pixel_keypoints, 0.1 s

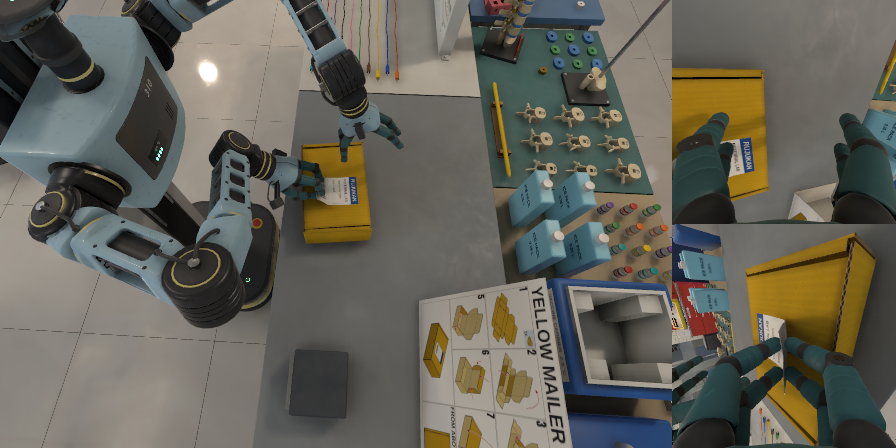R -45 -88 824, 73 23 64, -68 33 66, 1, tips 19 -9 131, 19 8 131, -19 8 131, -19 -8 131. L 80 -186 815, 31 36 88, 95 -18 -26, 112, tips 19 66 131, 19 -65 131, -19 -66 131, -19 66 131. Base. Camera 825, -1 -40 -92

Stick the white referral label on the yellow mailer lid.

R455406469491439498476446502t500489500i500512500m500515500r500489500 L497288511536333517483352507i500499500m500500500r500500500 B500500500
